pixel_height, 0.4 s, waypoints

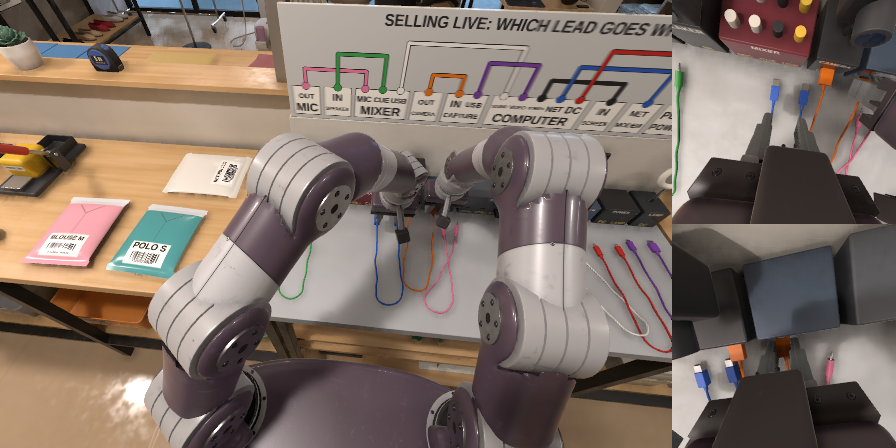R 264 613 533, 3 94 33, 99 1 -10, 20. L 128 573 471, 4 94 34, 99 0 -11, 34. Base. Camera 649, 0 79 62, 100 0 0

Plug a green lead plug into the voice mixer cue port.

R432205037501500500480 L387216076500500500500 B500500500
